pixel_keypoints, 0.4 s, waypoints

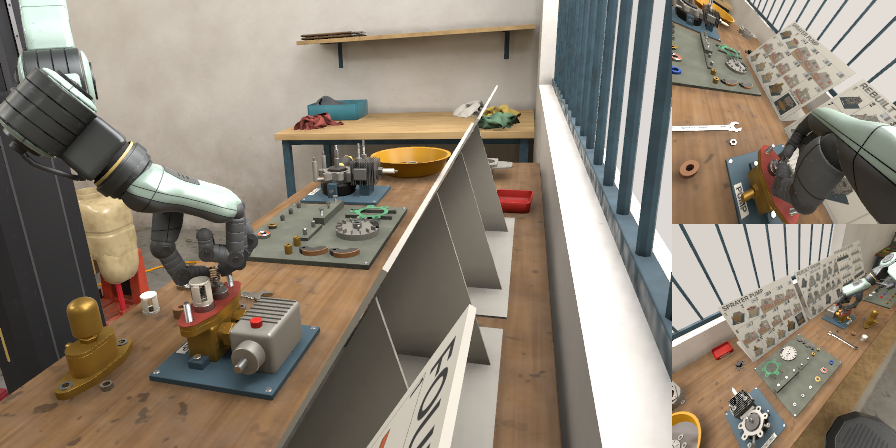R -146 69 663, 13 93 34, 92 -24 30, 2, tips 22 41 129, 24 69 130, 8 54 78, -14 51 69. Base. Camera 363, -7 -95 -32

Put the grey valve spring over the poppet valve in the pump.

R361448503376589504389583502t501504498i501496498m500500500r500500500 B500500500
